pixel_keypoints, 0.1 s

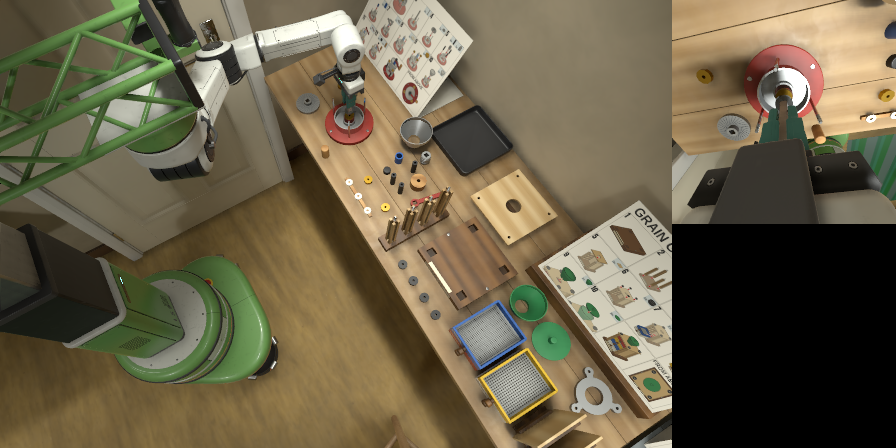R 40 -375 1307, 4 37 93, 49 80 -34, 12. Base. Camera 1203, -4 -36 -93

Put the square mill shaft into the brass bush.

R511280509510316506513323509 B500500500
